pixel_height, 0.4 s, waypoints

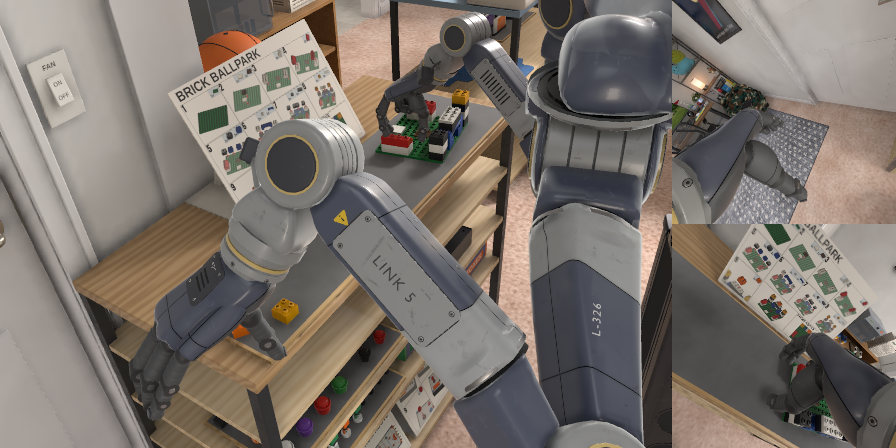R 82 621 1107, 0 100 1, -86 0 52, 58, tips 15 10 125, 24 83 126, 6 83 125, -10 40 66, -21 39 59. L -154 460 394, 0 100 0, 95 0 31, 96, tips 15 12 123, 21 -106 124, 4 -106 125, -13 -107 122, -28 -104 102. Base. Camera 755, -5 60 80, 100 9 0

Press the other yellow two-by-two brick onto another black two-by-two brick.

R367170129500504501501t500500500i500500500m500500500r500500500l500500500 L216367296 B500500500
